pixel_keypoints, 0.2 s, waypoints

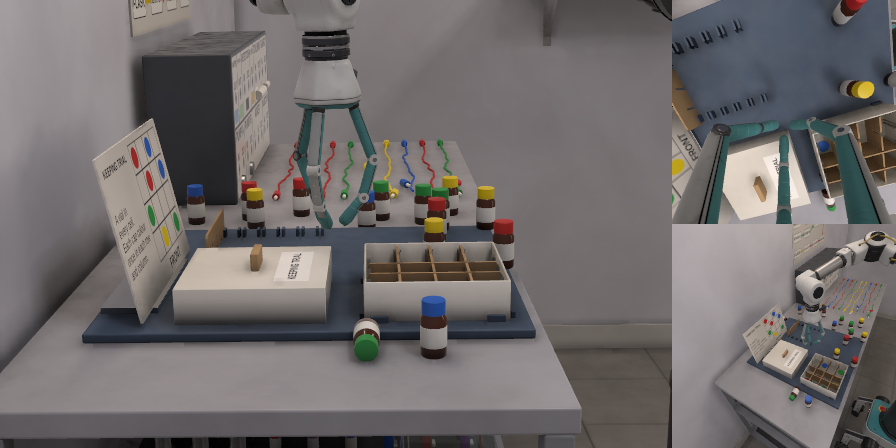R -6 -9 1307, 3 97 24, 65 17 -74, 19, tips 0 -16 199, 14 8 200, -13 8 200. Base. Camera 403, -2 -97 -25

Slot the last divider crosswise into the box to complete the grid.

R462346526454477523476483528t500500500i500500500m501500500
